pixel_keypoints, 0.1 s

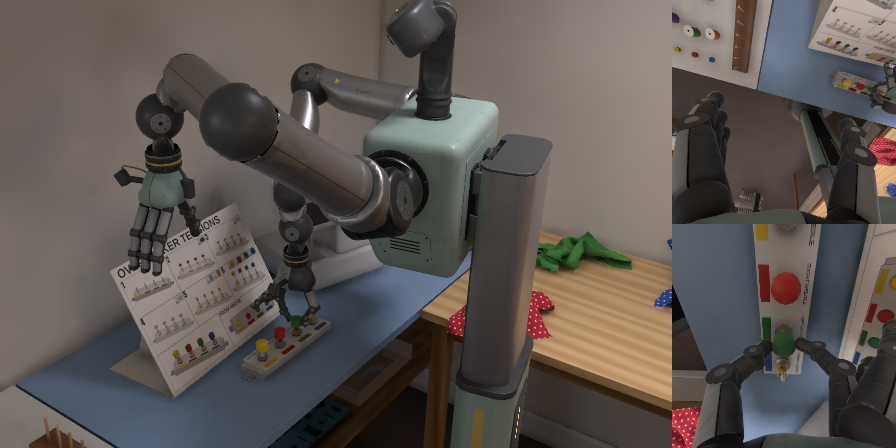R -92 218 1810, -2 90 43, -87 -22 44, 24, tips 0 -22 145, 23 103 129, 0 20 147, -23 98 133. L -288 38 1349, -2 90 43, 40 -39 83, 126, tips 0 76 145, 23 -74 147, 0 -74 147, -23 -74 147. Base. Camera 1047, 2 -90 -43

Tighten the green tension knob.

R460570500465640502455634498t500510496i500497503m500485494r500503497 L330436500
